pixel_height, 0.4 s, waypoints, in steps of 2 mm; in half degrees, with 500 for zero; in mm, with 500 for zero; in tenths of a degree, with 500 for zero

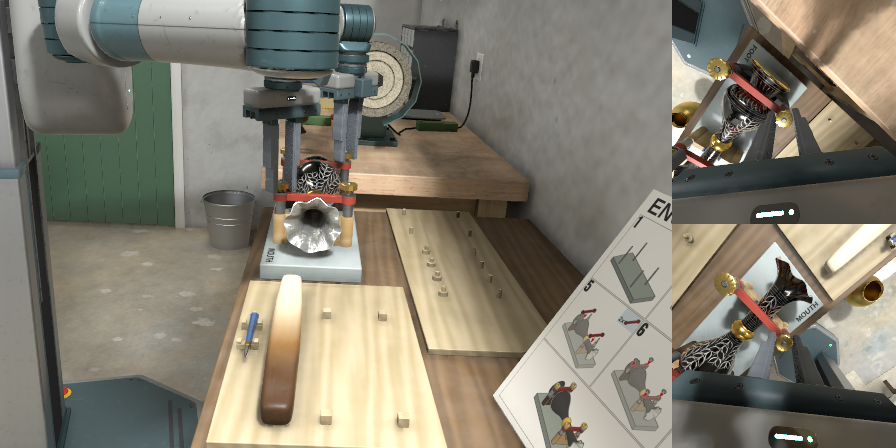R -80 299 1064, 1 100 0, -76 0 -65, 29. L 35 289 1278, 0 100 0, 65 0 76, 29. Base. Camera 1237, 2 33 94, 100 -5 0

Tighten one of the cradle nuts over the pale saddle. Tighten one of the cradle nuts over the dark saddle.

R280183469500536500471 L344153474500536500471 B500500500
